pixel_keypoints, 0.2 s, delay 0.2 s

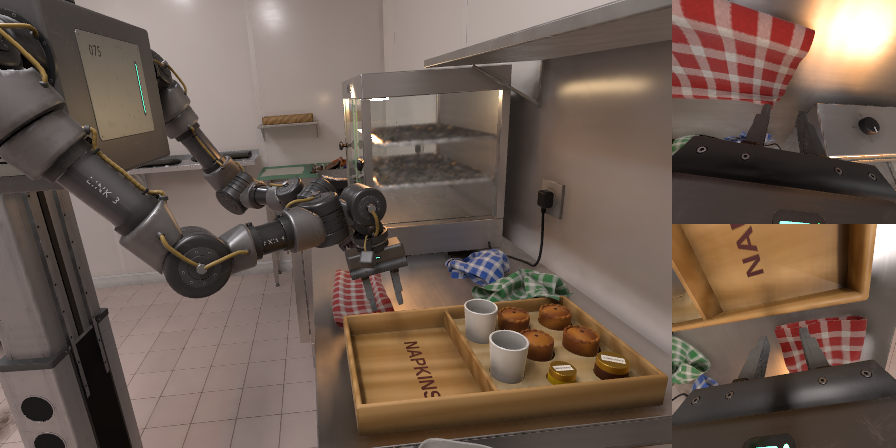R 101 155 825, 25 92 30, -97 26 1, 43. L 76 80 1071, 59 69 42, -8 -47 88, 35. Base. Camera 456, -7 -95 -30

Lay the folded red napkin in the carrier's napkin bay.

R521511439562581438529603443 L481466524507510517509524505
